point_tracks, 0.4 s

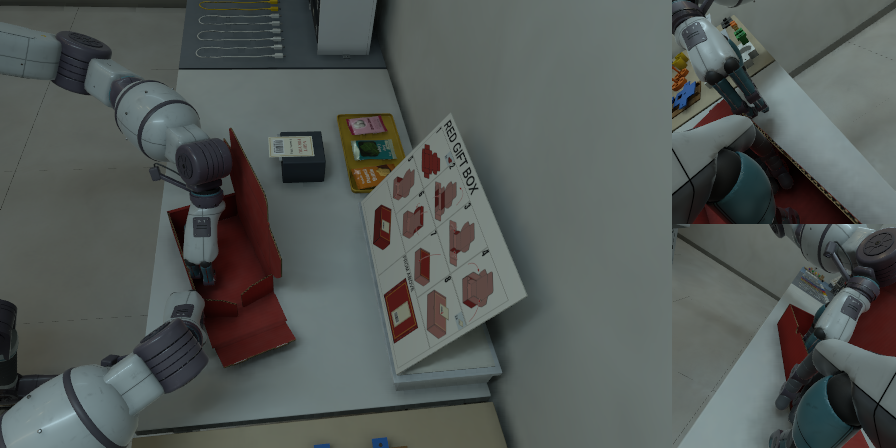R -288 219 978, -9 55 83, -4 -83 55, 21, tips 21 35 153, 30 81 155, 6 73 153. L -291 85 1100, -11 46 88, -8 -89 46, 25, tips 21 -33 154, 30 -76 153, 6 -80 153. Base. Camera 953, 8 -63 -77
0: (178.0, 309.3, 0.879)
1: (186.9, 344.5, 0.967)
2: (189.4, 324.3, 0.989)
3: (0.021, 0.035, 0.153)
4: (0.030, 0.081, 0.155)
5: (0.006, 0.073, 0.153)
10: (196.2, 237.7, 0.995)
11: (203.9, 252.1, 1.111)
12: (203.1, 271.0, 1.090)
13: (0.021, -0.033, 0.154)
14: (0.030, -0.076, 0.153)
15: (0.006, -0.080, 0.153)
base: (0.000, 0.000, 0.000)

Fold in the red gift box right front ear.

0: (179.6, 299.5, 0.853)
1: (188.0, 339.4, 0.937)
2: (191.0, 314.3, 0.966)
4: (0.030, 0.080, 0.155)
5: (0.005, 0.092, 0.156)
10: (194.2, 242.1, 0.998)
11: (203.0, 251.6, 1.118)
12: (201.7, 278.2, 1.090)
14: (0.031, -0.103, 0.156)
15: (0.005, -0.090, 0.156)
base: (0.000, 0.000, 0.001)
